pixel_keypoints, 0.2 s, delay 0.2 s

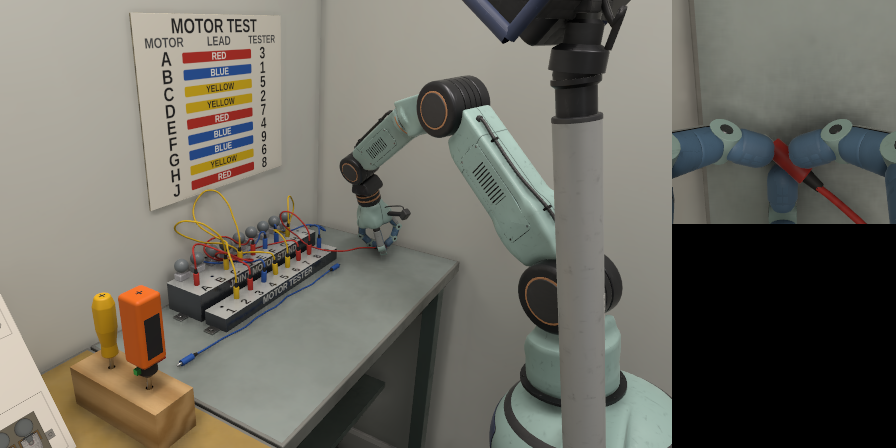R 124 65 1398, 27 82 50, -83 46 -31, 11, tips 0 -15 131, 11 6 131, -11 5 131. Base. Camera 587, 3 -93 -37

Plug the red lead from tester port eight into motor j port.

R536464493550519492543525494t500512492i483491485m517491485 B500500500
